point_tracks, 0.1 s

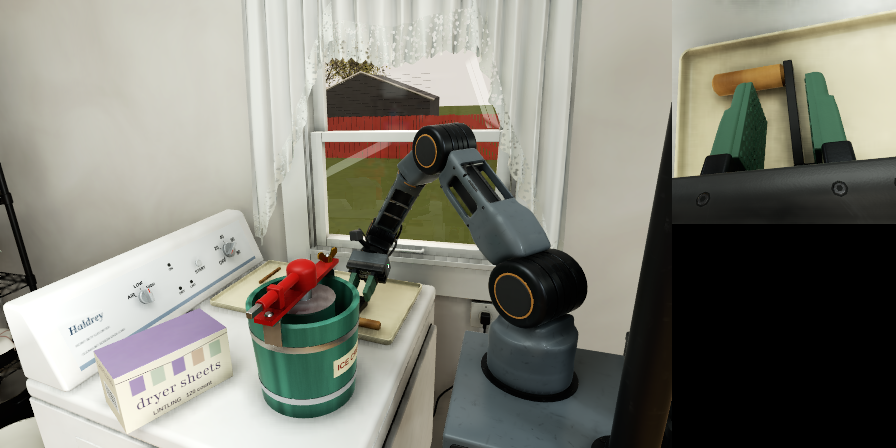R 56 163 985, -35 73 -59, -90 -10 42, 30. Base. Camera 525, -4 -95 -31
0: (373.0, 252.3, 1.055)
1: (368.0, 292.6, 0.974)
2: (348.8, 289.1, 0.995)
base: (0.000, 0.000, 0.000)

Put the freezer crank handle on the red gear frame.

0: (372.3, 260.2, 1.057)
1: (366.3, 300.9, 0.977)
2: (348.9, 297.6, 0.996)
